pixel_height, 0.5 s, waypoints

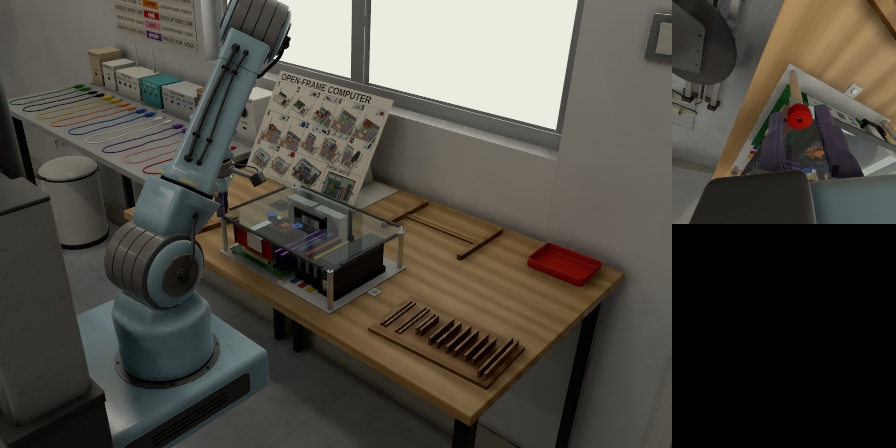R -247 628 1266, 0 100 0, 5 0 100, 28. Base. Camera 742, 0 46 89, 100 0 0

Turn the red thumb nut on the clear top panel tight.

R220209113500511500490 B500500500
